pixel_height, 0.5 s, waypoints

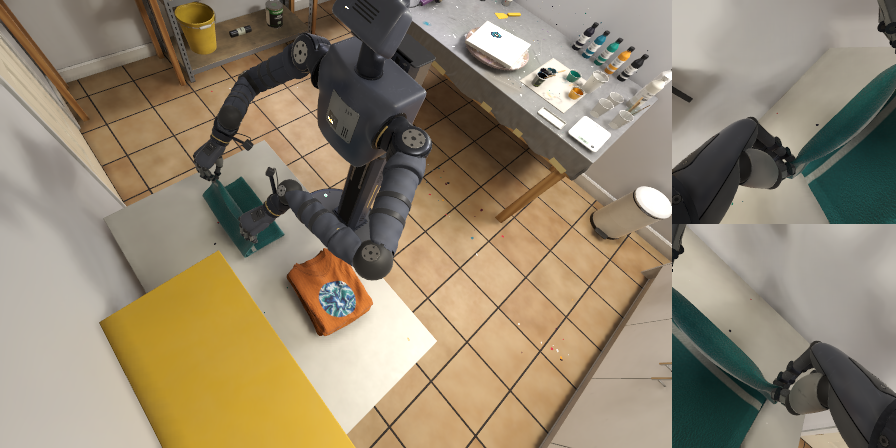R -304 915 614, -7 99 -8, -65 -11 -75, 0, tips 18 37 125, 21 52 126, 8 50 126, -13 47 121, -27 49 109. L -151 915 420, -10 99 -5, 89 11 44, 0, tips 16 -39 125, 22 -52 126, 4 -49 126, -12 -47 122, -28 -49 109. Base. Camera 1040, 12 89 45, 99 -13 0

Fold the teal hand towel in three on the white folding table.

R226178084494500505501t502540477i497474487m497487492l500500500 L263228084497502508500t505459477i497525488m502513492r500499500l500499500 B500500500
